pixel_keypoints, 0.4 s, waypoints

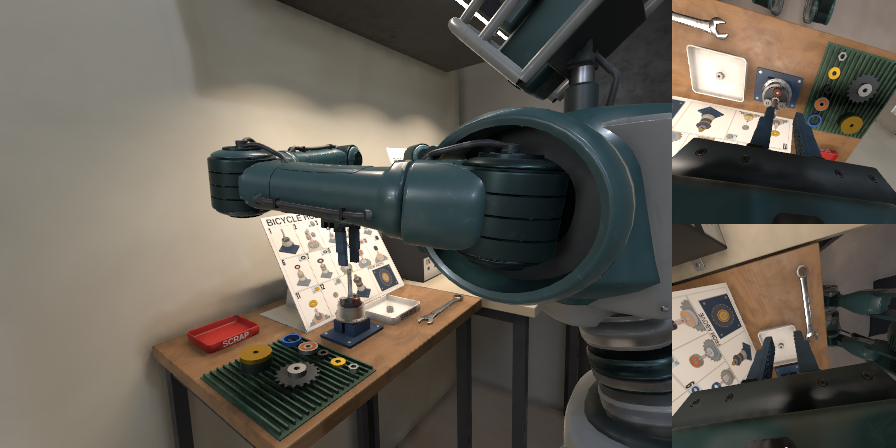R 229 30 909, 7 99 13, 72 4 -70, 28. L 28 75 733, 5 99 13, -68 13 -72, 27. Base. Camera 1227, -6 -99 -13

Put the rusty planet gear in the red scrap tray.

R582449499576515499592516499 L515470511510555512524549511 B499500500
